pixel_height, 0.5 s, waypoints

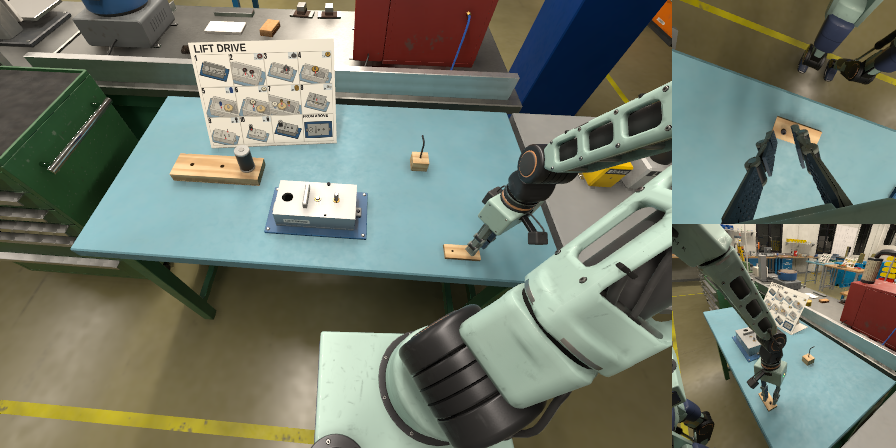R 355 639 350, 0 100 0, -86 0 -51, 28. Base. Camera 693, 0 84 54, 100 0 0

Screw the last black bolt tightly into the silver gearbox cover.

R476247034500500500500 B501500500
